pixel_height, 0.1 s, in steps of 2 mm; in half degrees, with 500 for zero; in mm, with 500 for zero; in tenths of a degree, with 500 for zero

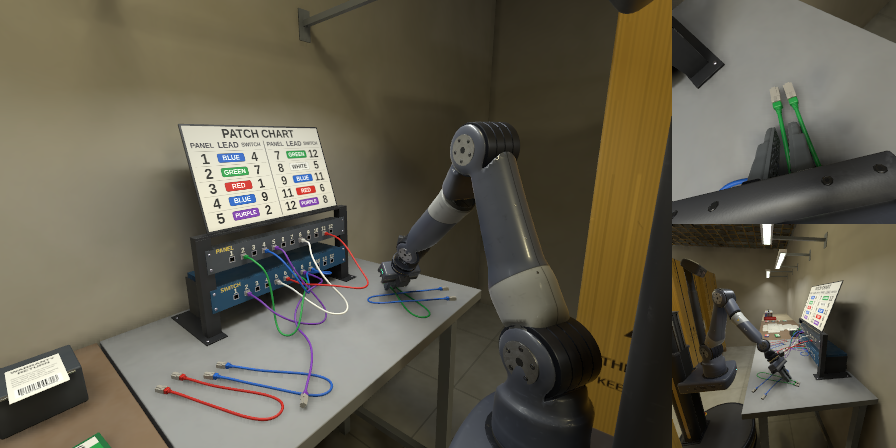R 157 433 995, -17 76 63, 97 1 26, 13. Base. Camera 1298, -1 22 97, 100 3 0

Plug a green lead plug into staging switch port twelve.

R387285432500500500499 B500500500
